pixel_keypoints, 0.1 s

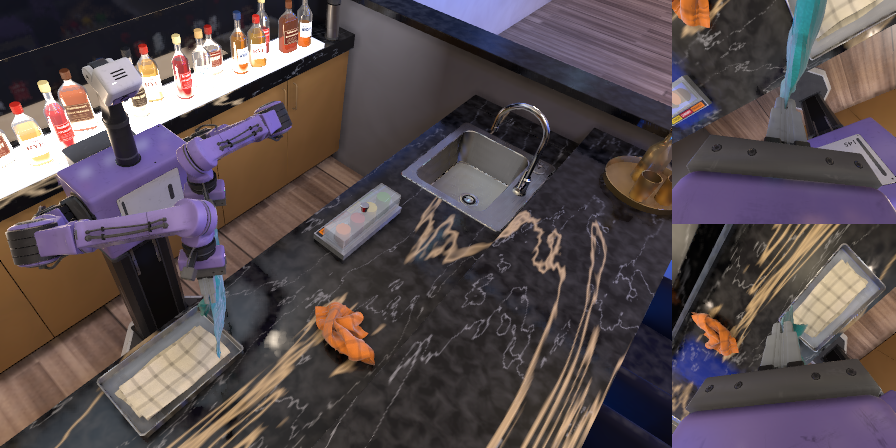R -289 165 1086, 2 85 53, -99 11 -13, 3. L -325 -5 1239, -2 72 70, -99 10 -13, 3. Base. Camera 1261, 8 -68 -73

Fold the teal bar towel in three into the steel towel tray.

R343549485358615483345614485 L362447491369500492373501490
